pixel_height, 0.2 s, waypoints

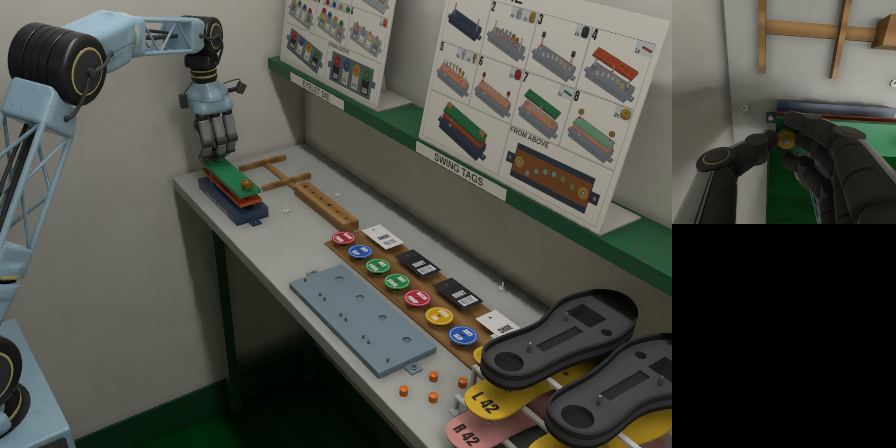R -302 685 1520, 1 100 0, 54 -1 -84, 20, tips 0 -19 175, 30 8 174, 0 24 178, -30 8 174. Base. Camera 783, 0 51 86, 100 1 0

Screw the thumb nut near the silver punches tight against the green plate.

R212149098500501501501t500499500i500501500m500501500r500501500 B500500500
